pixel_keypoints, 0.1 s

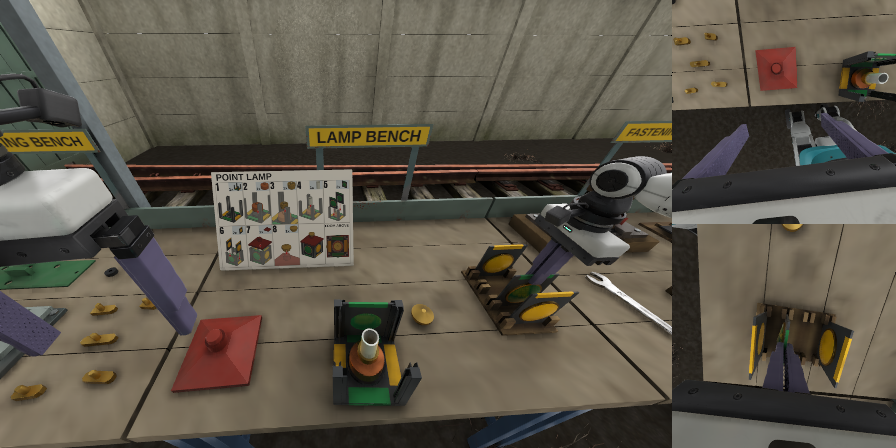R 467 125 525, 0 77 64, -5 -64 77, 3. L -233 110 235, 0 80 61, 99 -9 12, 128. Base. Head -9 37. Camera 545, 0 -80 -61

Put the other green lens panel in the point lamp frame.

R732520495700580501695572490 L181527501 B500500500 E500500
